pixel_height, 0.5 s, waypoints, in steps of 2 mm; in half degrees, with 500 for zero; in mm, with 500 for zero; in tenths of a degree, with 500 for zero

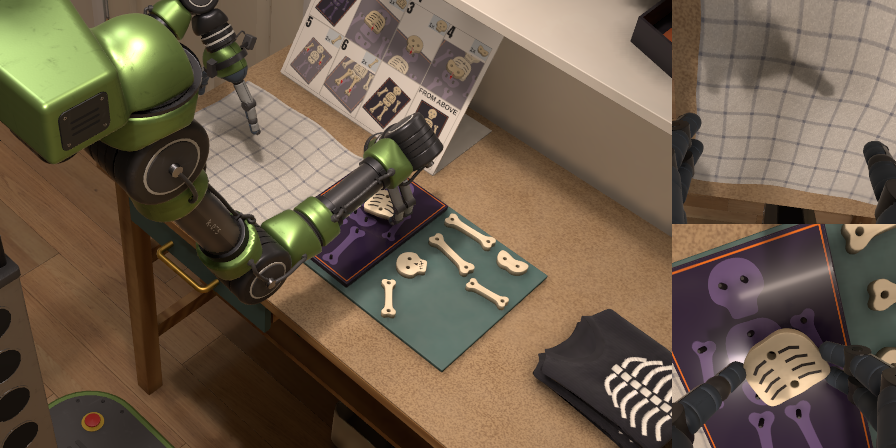R 190 1387 1341, 9 99 9, 57 2 -82, 60, tips 0 -39 145, 12 36 146, -12 41 146. L -111 1335 1510, 0 100 0, 78 0 -63, 126, tips 0 75 145, 12 -74 147, -12 -74 147. Base. Camera 2248, 5 73 68, 100 -7 0

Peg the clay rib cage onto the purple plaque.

R379192427491537511485t500514498i500491498m500486498 L224108456 B500500500
